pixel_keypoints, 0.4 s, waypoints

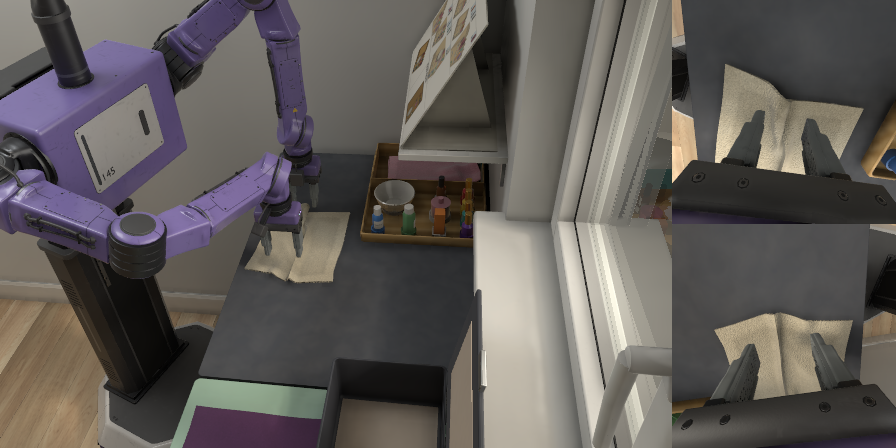R -118 56 1453, 7 75 66, -99 -5 16, 60. L -80 -60 1617, 7 75 66, 99 5 -16, 44. Base. Camera 1829, -7 -75 -66

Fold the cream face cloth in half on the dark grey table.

R440474500 L463427520481484519456482519 B500500500
